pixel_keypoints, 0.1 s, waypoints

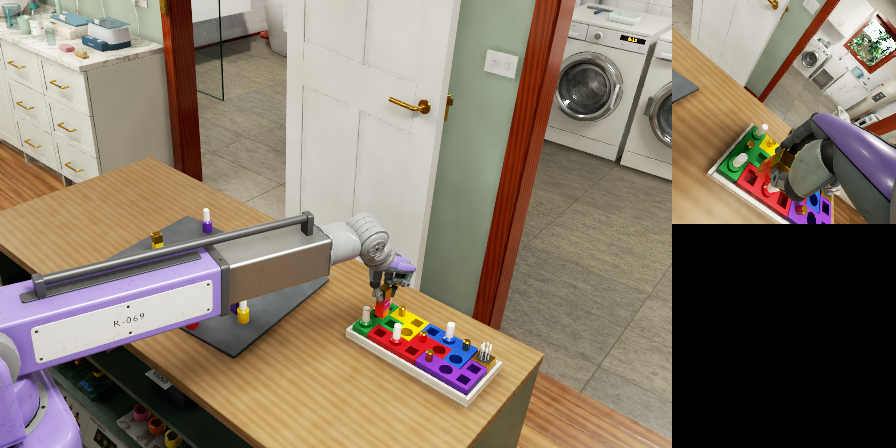R 102 147 1380, -5 86 51, 63 -37 69, 17, tips 15 32 122, 23 65 123, 6 64 122, -8 28 64, -17 31 57. Base. Camera 982, 5 -85 -52

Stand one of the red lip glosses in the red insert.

R551551513542624516549616509t501513496i499494498m500493497r500500500l500500501 B500499500
